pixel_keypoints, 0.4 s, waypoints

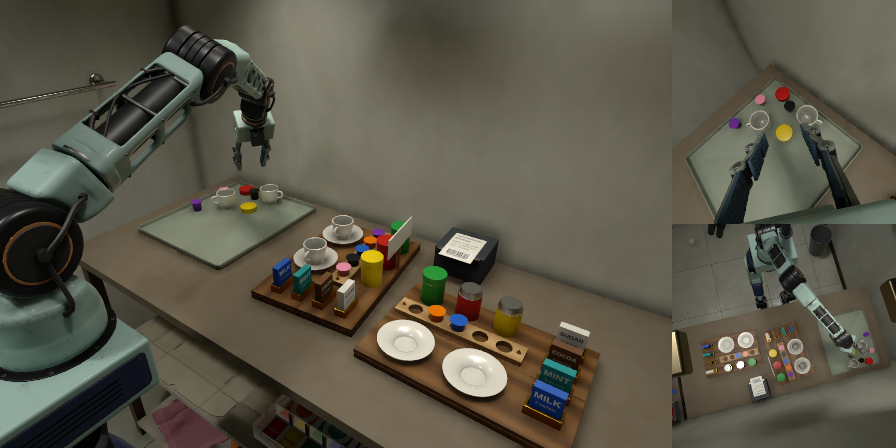R -243 -180 1284, -20 49 85, 92 -19 33, 58. Base. Camera 1424, -1 -87 -49

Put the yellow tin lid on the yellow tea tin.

R413408555397445552423439551 B500500500
